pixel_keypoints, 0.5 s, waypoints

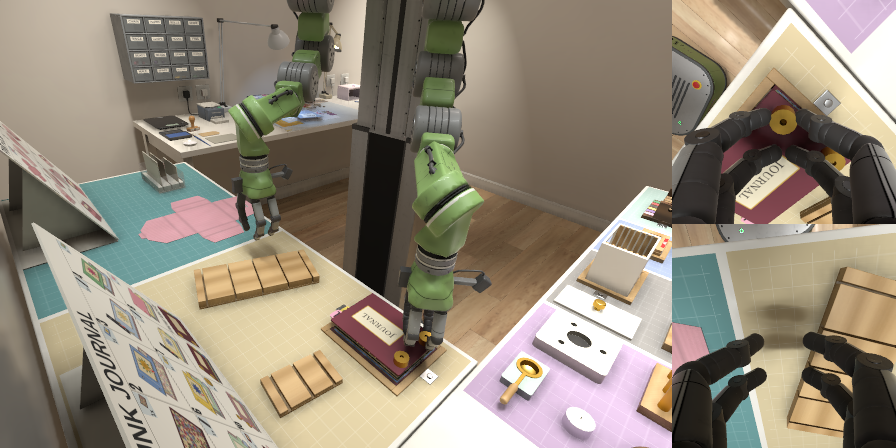R -182 9 868, -5 87 49, 62 41 -67, 34, tips 18 -25 147, 18 25 147, -18 25 146, -18 -25 147. L 142 191 637, -5 87 50, -12 49 -87, 19, tips 19 17 146, 18 -19 147, -18 -9 144, -18 9 143. Base. Camera 518, 5 -87 -49

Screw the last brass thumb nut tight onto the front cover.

R419434500416496503429512497t500499500i500500499m500500500r500501500 L593577509579665521583652495t499494498i501512496m500501500r500500500 B500500500
